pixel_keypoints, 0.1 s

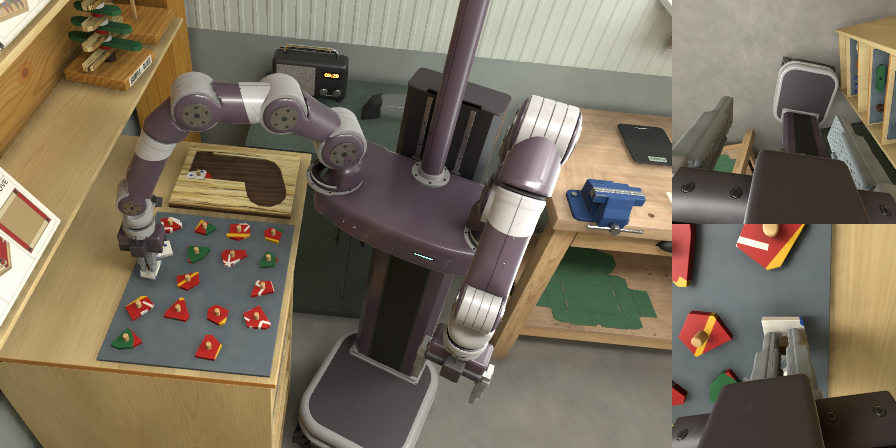R -450 98 1348, -8 70 71, -100 -6 -6, 11. L 196 278 995, -7 69 72, -89 -37 27, 94. Base. Camera 1127, 7 -69 -72

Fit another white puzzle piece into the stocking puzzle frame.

R308486506321540505313537507 L624678500579711500639754500 B500500500
